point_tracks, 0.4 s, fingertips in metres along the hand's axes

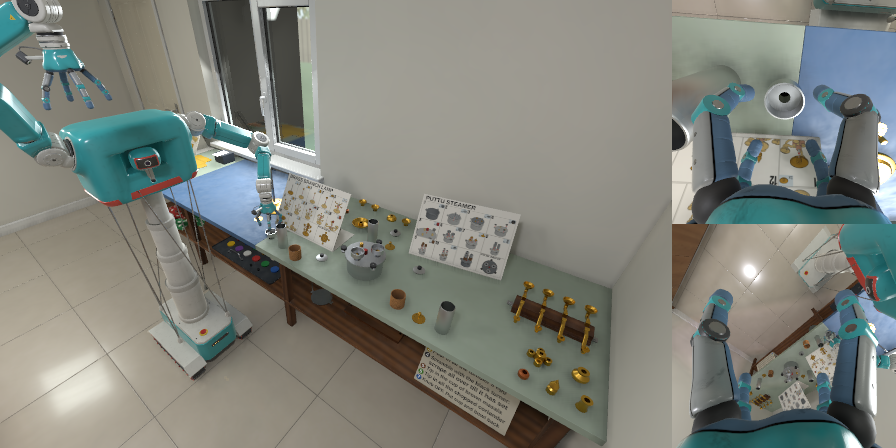R -707 -339 854, 0 83 55, 61 -44 66, 126, tips 0 -73 123, 72 0 123, 0 72 123, -72 0 123. L -342 -5 1602, 1 84 55, -98 11 -15, 84, tips 0 49 123, 49 0 124, 0 -48 123, -48 0 123. Base. Camera 970, 0 -84 -55
0: (56.8, 50.2, 0.788)
1: (45.9, 104.8, 0.805)
2: (107.4, 95.5, 0.902)
3 thumb: (0.000, -0.073, 0.123)
4 index: (0.072, 0.000, 0.123)
5 middle: (0.000, 0.072, 0.123)
6 ring: (-0.072, 0.000, 0.123)
10: (265.8, 201.7, 1.537)
11: (258.6, 223.1, 1.595)
12: (279.0, 220.9, 1.610)
13 thumb: (0.000, 0.049, 0.123)
14 index: (0.049, 0.000, 0.124)
15 middle: (0.000, -0.048, 0.123)
16 ring: (-0.048, 0.000, 0.123)
base: (0.000, 0.000, 0.000)

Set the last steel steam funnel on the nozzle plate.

0: (56.7, 50.1, 0.788)
1: (45.9, 104.7, 0.805)
2: (107.4, 95.4, 0.902)
10: (266.0, 202.9, 1.541)
11: (258.8, 224.2, 1.599)
12: (279.2, 222.0, 1.615)
15 middle: (0.000, -0.049, 0.123)
